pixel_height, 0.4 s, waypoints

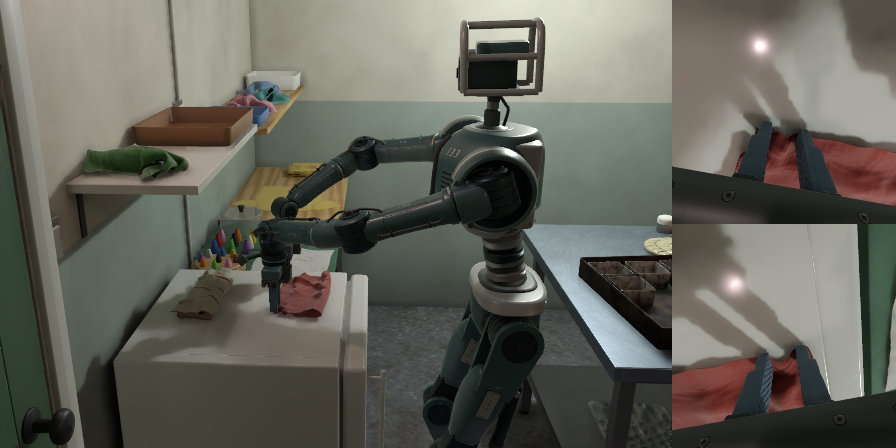R -147 759 1776, 0 100 0, 4 0 100, 25. L -162 759 1590, -1 100 0, 10 0 100, 26. Base. Camera 773, 0 32 95, 100 0 0

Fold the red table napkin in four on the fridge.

R285278010499500500494 L274304010500499499494 B500500500
